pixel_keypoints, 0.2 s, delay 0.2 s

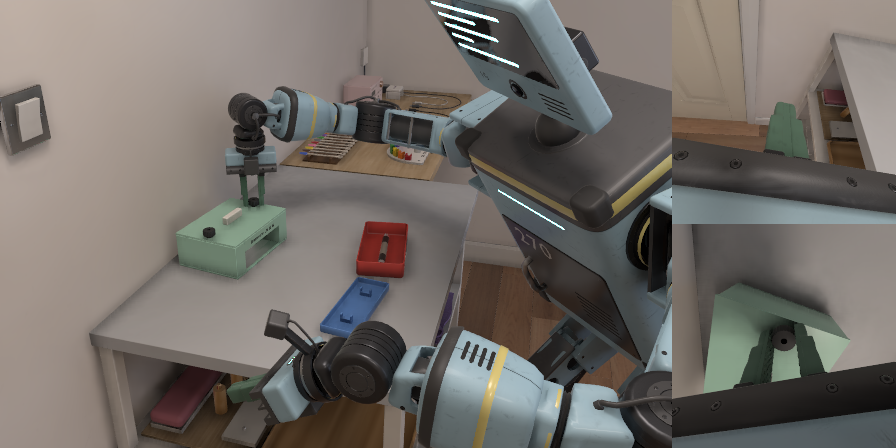R -189 -55 1501, 1 90 43, 99 -7 13, 24. L -125 218 848, -78 30 55, 42 -39 82, 0. Base. Camera 683, 0 -90 -43

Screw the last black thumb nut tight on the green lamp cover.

R414389500405464500430462501 L473724500 B500500500
